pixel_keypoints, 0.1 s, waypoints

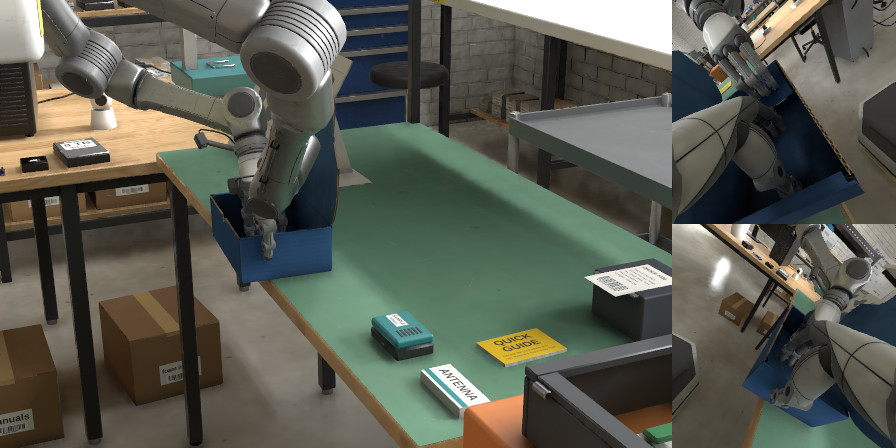R -124 31 1758, -3 89 46, -32 -45 84, 46, tips 14 20 134, 25 82 135, 6 83 135, -11 81 131. L -142 23 1904, 2 94 34, -34 -31 89, 79, tips 11 -1 134, 25 -98 136, 6 -96 135, -11 -100 132. Base. Camera 1477, -2 -94 -35

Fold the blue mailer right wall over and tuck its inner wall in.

R423434503429543503421522499t500507499i500496500m500499500r500497500 L418428500413510499428535502t501497500i500500500m500496501r500500500 B499501500
